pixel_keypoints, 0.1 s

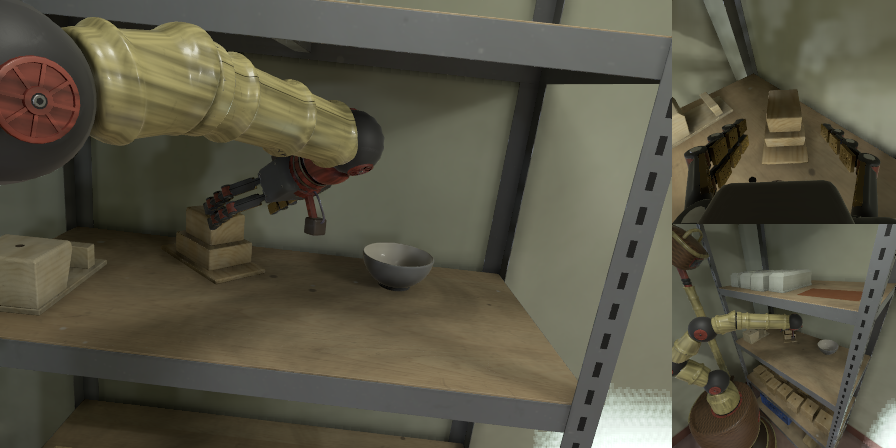R -156 -21 834, -64 31 70, 71 -11 70, 113. Camera 345, 10 -96 -27

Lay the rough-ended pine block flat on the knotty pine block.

R469445456385492449460478470
